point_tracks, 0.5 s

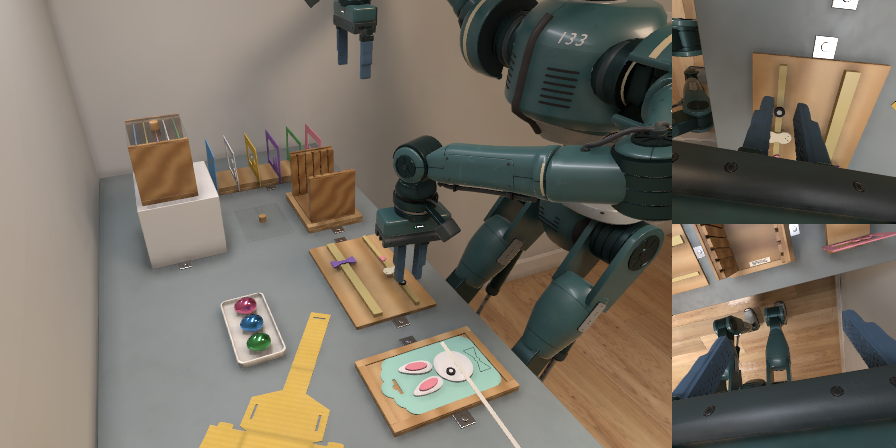R 37 -332 1035, 1 85 53, -36 -49 79, 110. L 123 82 842, 0 85 53, -97 13 -21, 21. Base. Camera 575, -1 -85 -53
0: (353.0, 2.2, 0.971)
1: (365.2, 72.2, 0.984)
2: (340.9, 57.2, 1.086)
10: (413.0, 210.3, 0.779)
11: (395.6, 272.8, 0.838)
12: (418.4, 269.2, 0.847)
base: (0.000, 0.000, 0.000)

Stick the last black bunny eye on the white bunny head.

0: (353.0, 2.2, 0.971)
1: (365.3, 72.2, 0.984)
2: (340.9, 57.3, 1.086)
10: (408.4, 207.8, 0.800)
11: (392.5, 270.0, 0.856)
12: (413.4, 264.8, 0.869)
